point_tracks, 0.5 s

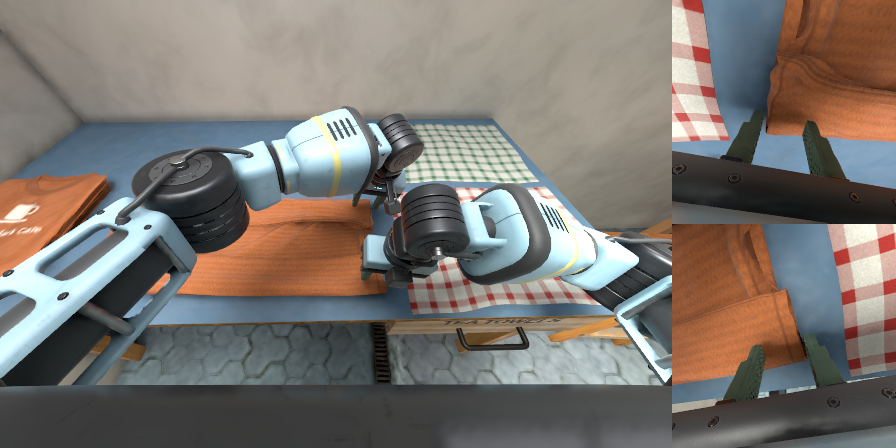R 85 103 448, -15 50 85, 99 13 9, 45. L 76 -54 571, -13 40 91, -99 -12 -9, 45. Base. Head 0 52. Camera 1254, 0 -62 -78
0: (401.7, 250.4, 0.345)
1: (361.8, 272.5, 0.445)
2: (393.5, 276.2, 0.451)
10: (379.2, 173.4, 0.462)
11: (352.4, 200.0, 0.568)
12: (377.2, 203.2, 0.574)
base: (0.000, 0.000, 0.000)
head: (-0.001, 0.902)

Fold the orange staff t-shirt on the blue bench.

0: (399.3, 255.9, 0.358)
1: (361.0, 276.1, 0.458)
2: (391.8, 279.6, 0.464)
10: (378.0, 179.6, 0.474)
11: (351.9, 204.5, 0.581)
12: (376.3, 207.6, 0.586)
head: (-0.003, 0.900)
